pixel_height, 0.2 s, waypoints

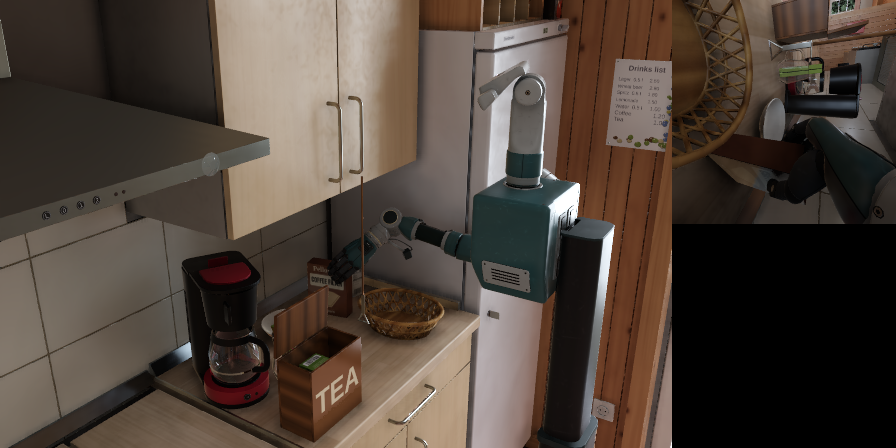R -1 855 1867, -63 72 28, -40 1 -91, 51, tips 15 13 124, 21 78 125, 4 79 125, -13 80 122, -27 82 109. Camera 985, -1 35 94, 100 2 0

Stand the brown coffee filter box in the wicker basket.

R341274131500500500492t500504500i500495500m500495500r500495500l500495500
